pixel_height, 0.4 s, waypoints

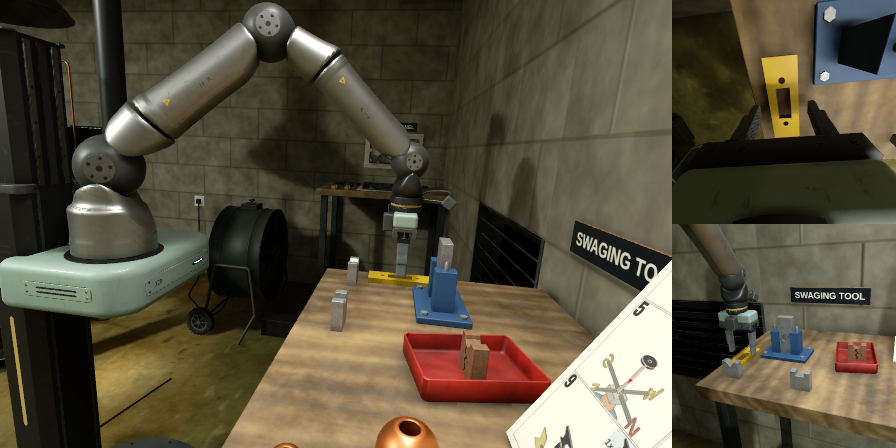R 152 241 768, 0 100 0, -17 0 -99, 67. Camera 278, 1 20 98, 100 -5 0

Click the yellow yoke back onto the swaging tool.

R399275013
